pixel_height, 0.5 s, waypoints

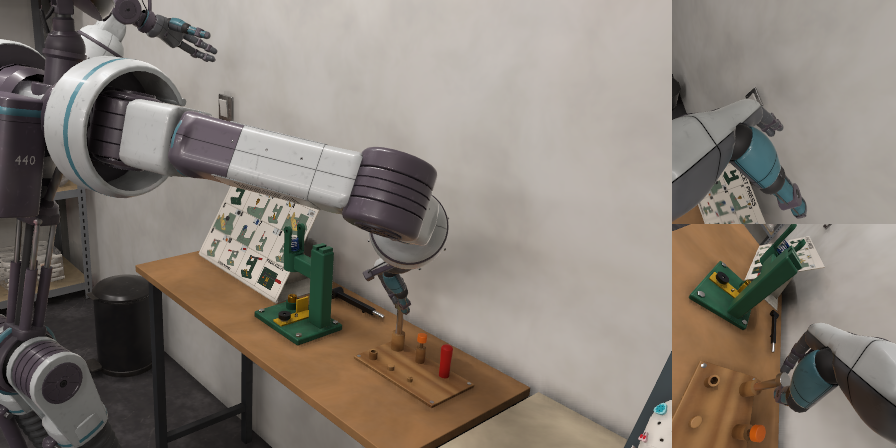R 186 705 1476, 34 93 17, -33 -5 94, 10, tips 21 37 153, 24 80 154, 9 54 85. L -365 192 2080, 96 27 -9, 4 -44 -90, 119, tips 21 14 152, 30 -130 154, 6 -130 154. Base. Camera 837, 2 33 94, 100 -5 0

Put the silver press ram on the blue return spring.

R400279187500499500490t503528491i504474490m500501494 L207043645t500500500m500500500 B500500500
